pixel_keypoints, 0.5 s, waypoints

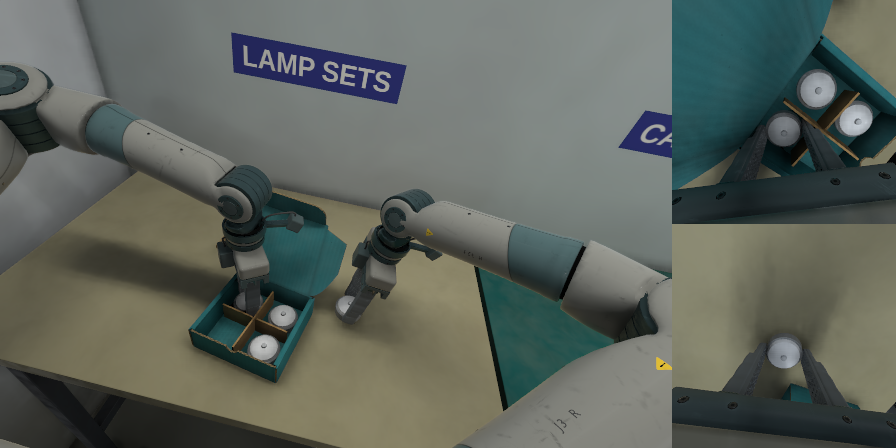R 30 168 691, -33 71 62, -10 62 -78, 57. L -175 152 663, -13 76 63, 41 62 -66, 56. Camera 585, 13 -76 -63

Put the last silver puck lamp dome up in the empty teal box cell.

R539549433517589439512631440 L409542488418633481407581497
